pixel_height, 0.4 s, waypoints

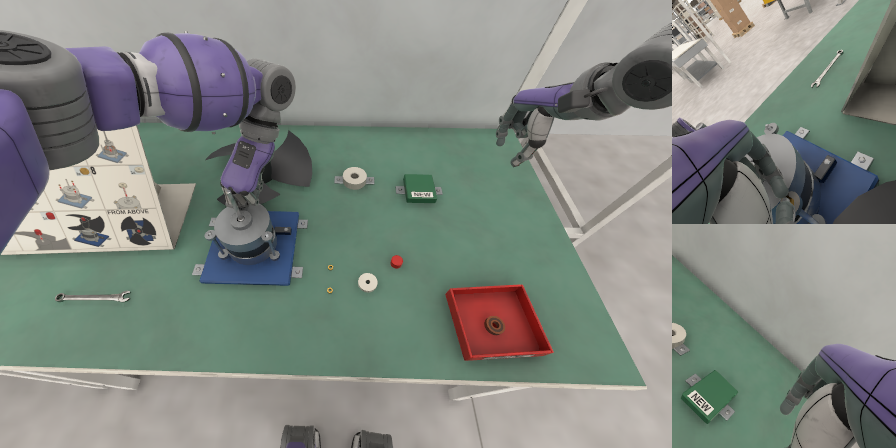R 304 333 393, 0 100 0, -15 0 99, 22, tips 15 21 124, 15 73 126, 7 43 74, -10 40 66. L -174 446 371, -2 100 6, 45 -5 89, 0, tips 18 -34 107, 19 -54 108, 6 -45 63, -10 -43 56. Base. Head 4 55. Camera 536, 0 82 57, 100 0 0

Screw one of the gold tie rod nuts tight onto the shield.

R508148202t500500500i500499500m500501499r500500500 L249199089500500500505t500503500i499493500m500501503r500501502 B500500500
